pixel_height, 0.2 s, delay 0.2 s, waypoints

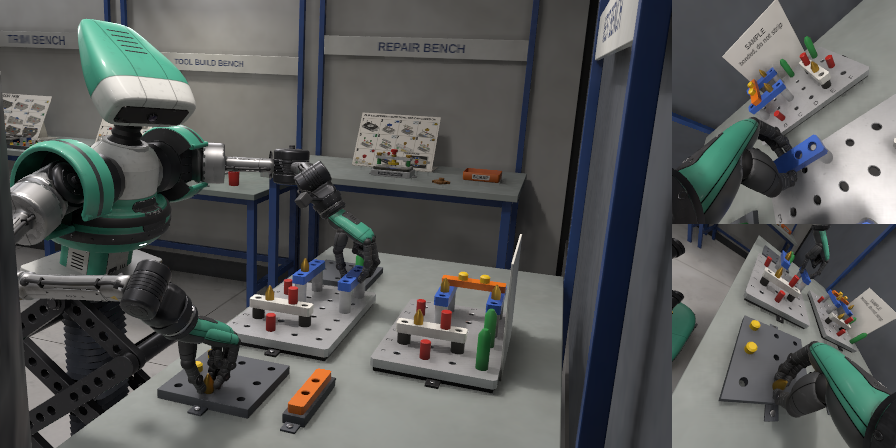R -182 490 927, 3 100 6, 64 -7 76, 10, tips 15 33 124, 23 59 125, 6 58 125, -10 41 58, -21 40 52. L 55 430 1310, 1 100 1, -95 0 32, 24, tips 14 -26 125, 24 -65 126, 7 -65 126, -10 -43 56, -22 -41 51. Base. Camera 504, 1 24 97, 100 -4 0

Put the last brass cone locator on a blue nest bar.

R213361042500501500490t502515496i499492497m499492496r500500500l500500500 L353272076499501500507t500503500i500496500m500496500r500500500l501500501 B500500500
